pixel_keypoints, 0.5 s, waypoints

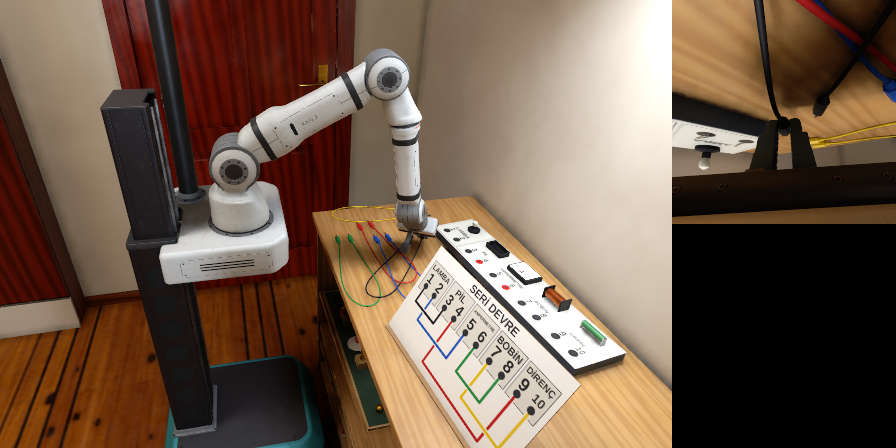R 271 33 1435, 32 31 90, -90 -18 39, 12. Base. Camera 817, 2 -85 -53

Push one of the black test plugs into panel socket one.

R588459491596488489590491483 B500500500
